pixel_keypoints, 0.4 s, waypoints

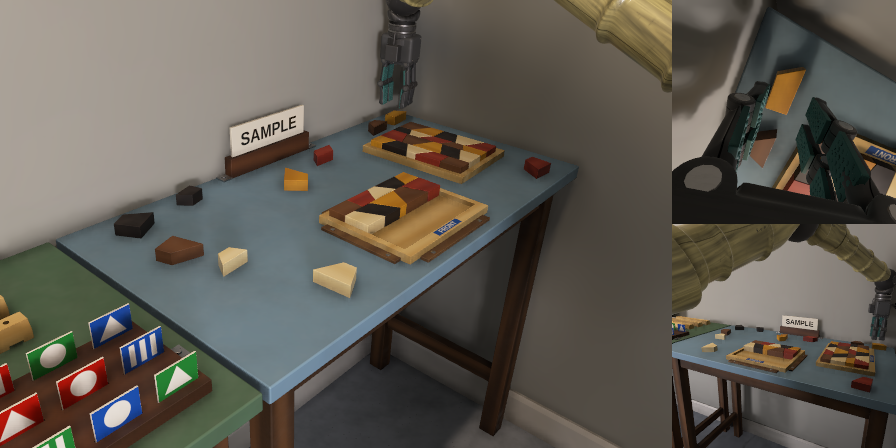R 144 -305 1518, -4 88 48, 86 27 -43, 40. Camera 530, 4 -87 -48

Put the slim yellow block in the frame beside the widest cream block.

R563235507548306508569314506
